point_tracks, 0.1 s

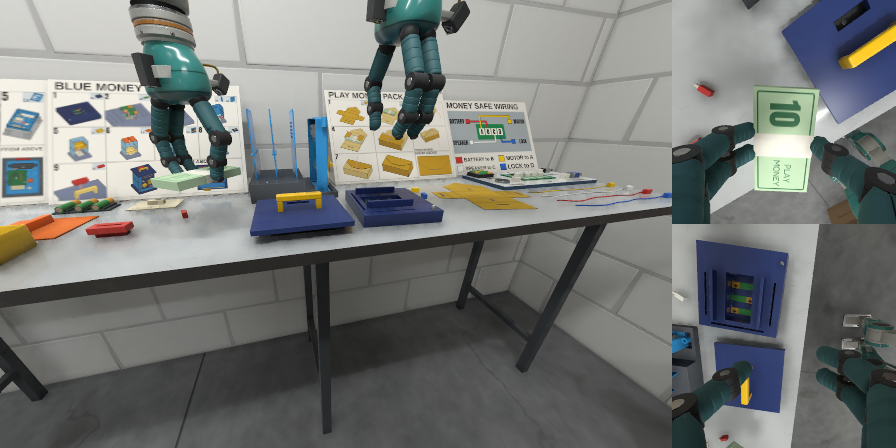R 74 -140 308, -4 87 49, 36 47 -81, 60, tips 0 -39 145, 12 38 146, -12 38 146. L -202 -82 333, 1 91 41, 92 16 -37, 49, tips 0 33 145, 12 -33 146, -12 -33 147. Base. Camera 171, 0 -91 -41
0: (405.7, 3.3, 0.249)
1: (374.4, 118.4, 0.340)
2: (406.9, 124.5, 0.276)
3: (0.000, -0.039, 0.145)
4: (0.012, 0.038, 0.146)
5: (-0.012, 0.038, 0.146)
10: (174.7, 72.0, 0.284)
11: (215.7, 169.7, 0.321)
12: (183.5, 166.4, 0.346)
13: (0.000, 0.033, 0.145)
14: (0.012, -0.033, 0.146)
15: (-0.012, -0.033, 0.147)
base: (0.000, 0.000, 0.000)

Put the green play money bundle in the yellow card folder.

10: (174.8, 72.1, 0.284)
11: (212.1, 169.3, 0.323)
12: (186.8, 166.7, 0.343)
13: (0.000, 0.020, 0.143)
14: (0.012, -0.023, 0.145)
15: (-0.012, -0.023, 0.145)
base: (0.000, -0.003, 0.000)
